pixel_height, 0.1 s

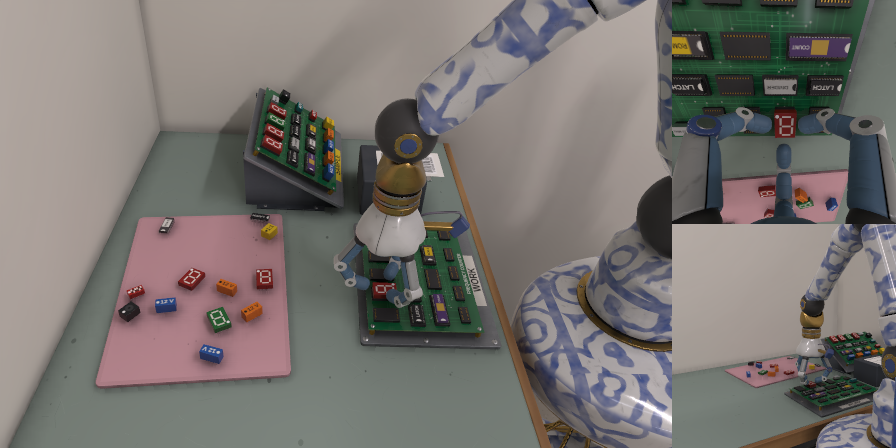R 98 560 549, -1 100 -3, -48 -3 -88, 34, tips 0 -24 132, 21 14 132, -23 13 133. Base. Camera 594, 4 63 78, 100 -6 0

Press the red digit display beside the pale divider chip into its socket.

R382285038500500500501t500498501i501499501m500499500 B500500500
